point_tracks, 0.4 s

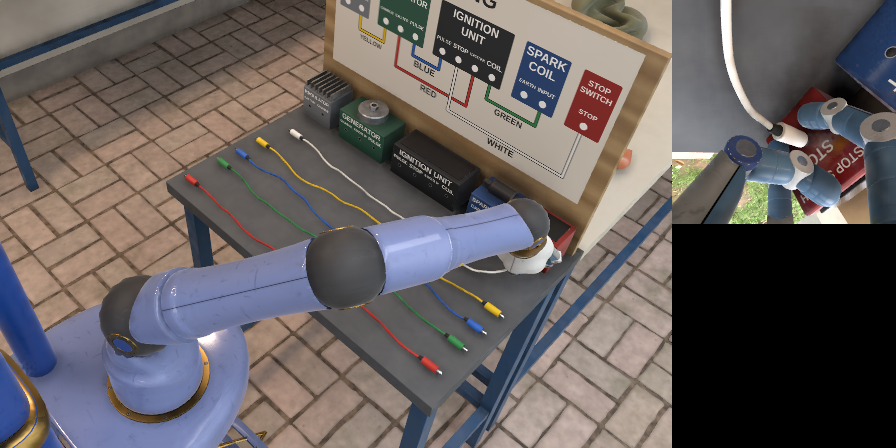R 339 67 1173, 28 26 92, 52 -85 9, 31, tips 0 28 102, 18 10 143, -21 7 146. Base. Camera 910, 5 -68 -73
0: (523.0, 244.4, 1.062)
1: (516.8, 272.3, 1.170)
2: (530.9, 247.9, 1.175)
3: (0.000, 0.028, 0.102)
4: (0.018, 0.010, 0.143)
5: (-0.021, 0.007, 0.146)
base: (0.000, 0.000, 0.000)

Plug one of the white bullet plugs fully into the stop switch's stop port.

0: (511.9, 246.2, 1.051)
1: (509.2, 275.0, 1.158)
2: (525.0, 252.6, 1.161)
4: (0.017, 0.010, 0.145)
5: (-0.015, 0.011, 0.145)
